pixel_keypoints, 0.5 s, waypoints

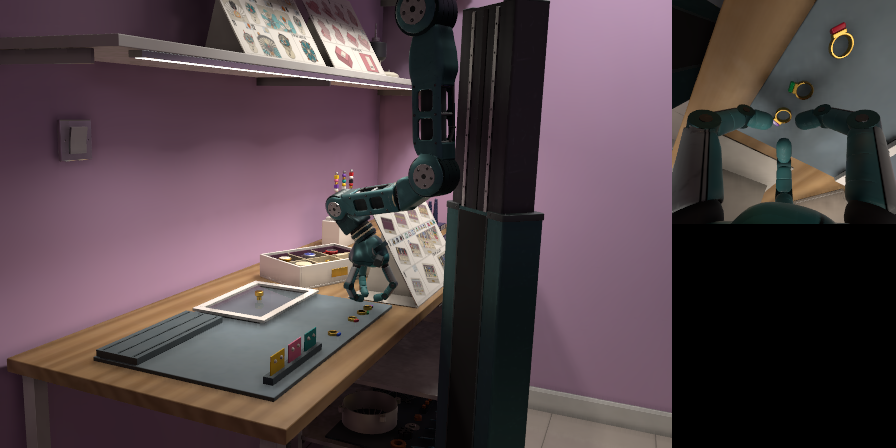R 77 186 1596, -2 98 17, -95 -8 31, 30, tips 0 -23 137, 20 12 137, -21 12 136. Base. Camera 489, 2 -98 -17

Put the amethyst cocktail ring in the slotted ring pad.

R532555501539628502522624500t500500500i500500500m500500501 B500500500
